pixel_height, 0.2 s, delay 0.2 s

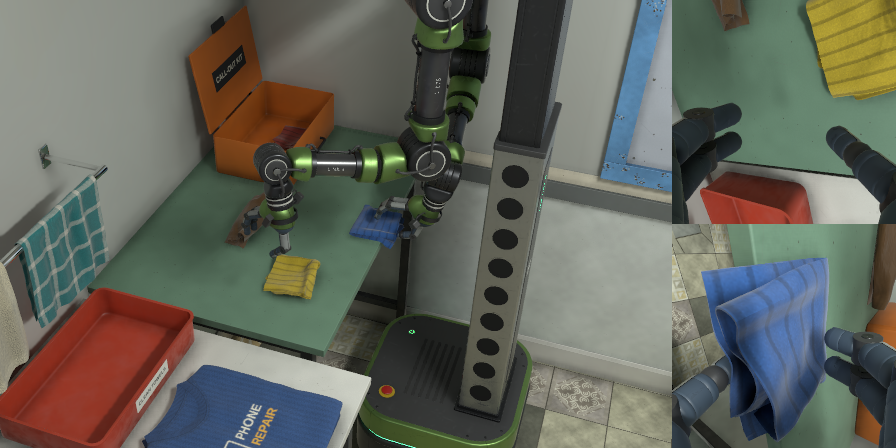R 152 1385 1825, -75 60 27, -57 -80 20, 56, tips 0 -36 145, 12 37 146, -12 37 146. L -161 1244 1575, -36 88 30, 68 47 -56, 62, tips 0 40 146, 12 -39 147, -12 -39 147. Base. Camera 1401, 1 60 80, 100 -1 0

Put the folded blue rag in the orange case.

R390221024499501499486t500508499i500493500m500493500 L262239157500500500501t500500500i500500500m500500500
